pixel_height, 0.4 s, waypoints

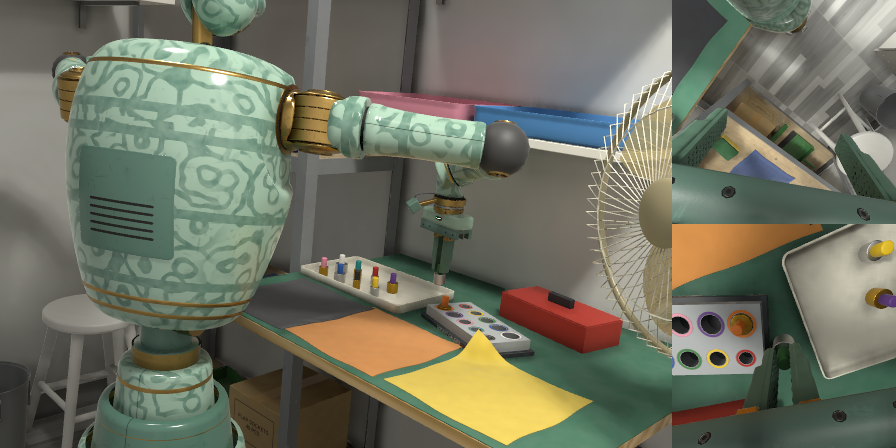R 260 411 1478, -1 100 1, -56 -2 83, 13. L -323 286 1632, 0 100 0, -95 0 33, 110. Base. Camera 519, 2 22 97, 100 -8 0

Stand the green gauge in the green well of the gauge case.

R483282105500522500487 L185174232500500500500 B500500500
